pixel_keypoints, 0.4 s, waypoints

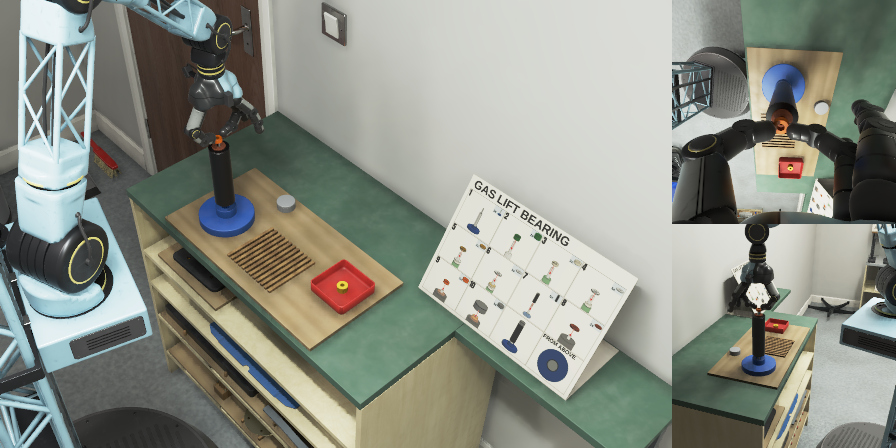R -270 -201 1939, -1 72 69, 74 -46 49, 12, tips 0 -23 158, 30 97 176, 0 13 160, -30 94 176. Camera 2269, 0 -72 -69

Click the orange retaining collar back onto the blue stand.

R378309503380375505386370501t500506497i500500500m500491496r500500500
